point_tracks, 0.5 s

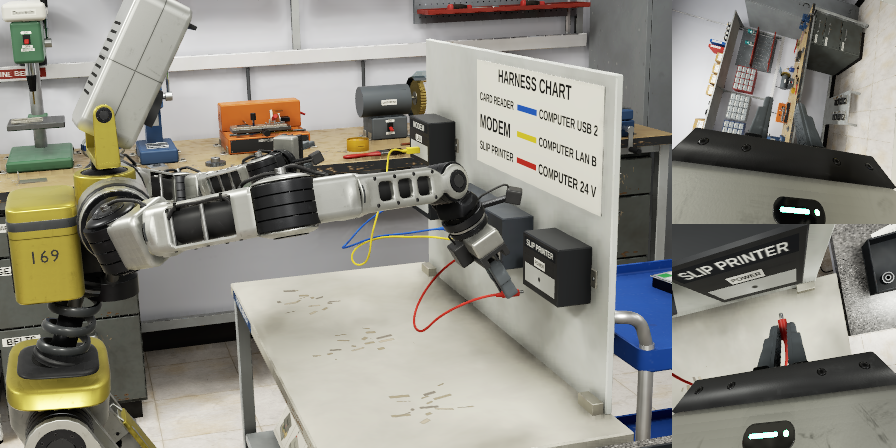R 272 102 1612, 52 79 33, 25 24 -94, 10. L -59 -154 2199, 41 -25 88, 4 97 25, 31. Base. Camera 1514, -4 -97 -25
0: (469.6, 227.6, 1.572)
1: (501.4, 283.7, 1.626)
2: (509.1, 289.3, 1.598)
10: (283.0, 163.1, 2.093)
11: (308.4, 163.9, 2.205)
12: (307.2, 141.0, 2.193)
base: (0.000, 0.000, 0.000)

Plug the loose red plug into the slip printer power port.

0: (483.8, 216.6, 1.602)
1: (515.4, 273.3, 1.652)
2: (520.5, 276.8, 1.633)
10: (282.9, 163.1, 2.093)
11: (308.3, 163.9, 2.205)
12: (307.2, 141.0, 2.192)
